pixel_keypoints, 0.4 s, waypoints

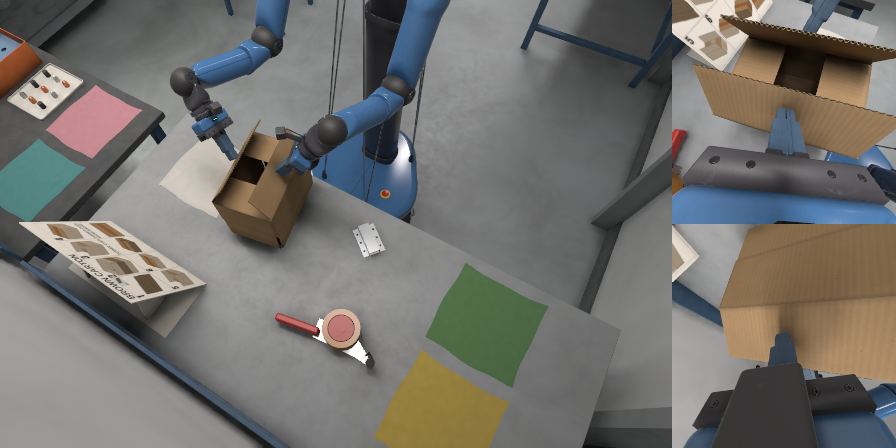R -294 -195 1198, 46 80 38, 56 -60 58, 0. L -149 -150 1169, -63 32 71, 21 -81 55, 0. Base. Camera 1239, -5 -43 -90

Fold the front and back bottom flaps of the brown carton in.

R376344501398402502402397502 L465388505443412507440423503 B500500500
